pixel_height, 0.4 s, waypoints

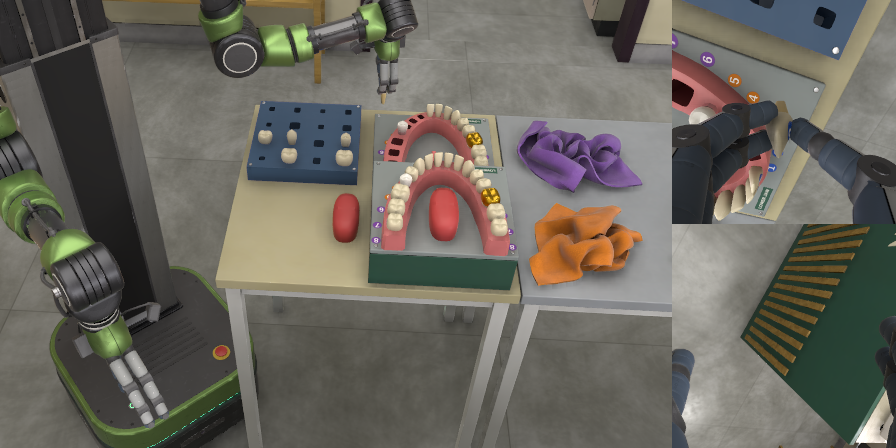R -290 990 610, 33 85 -41, 53 -53 -67, 126, tips 0 -75 146, 12 74 147, -12 74 147. L 123 1027 1486, 0 100 0, -18 0 98, 8, tips 0 12 145, 12 -13 147, -12 -13 146. Base. Camera 1153, 1 71 70, 100 -1 0

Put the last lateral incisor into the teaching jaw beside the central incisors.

R138397162500500500500 L422092111500482499492t500489495i500510496m500508497 B500500500
